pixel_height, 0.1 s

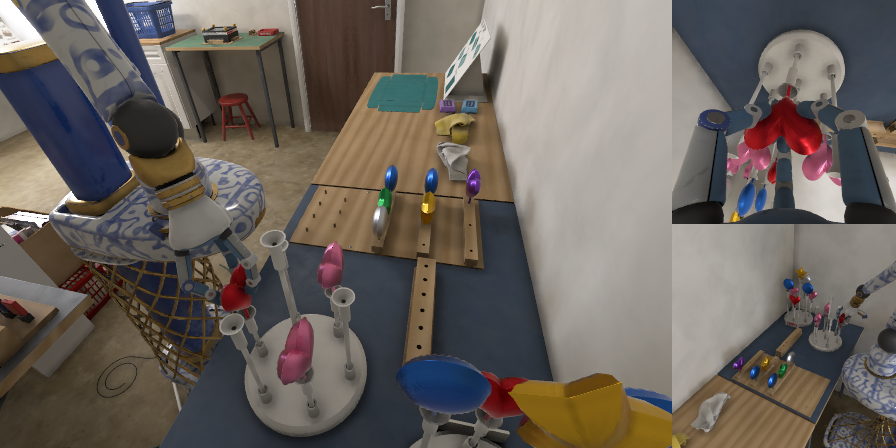R -185 397 334, 28 92 -29, 75 -2 67, 36, tips 0 -25 146, 22 12 146, -25 15 147. Base. Camera 600, -4 64 77, 100 7 0

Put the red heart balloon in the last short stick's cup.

R233286203500500498497t500500501i499501500m503499499 B500500500
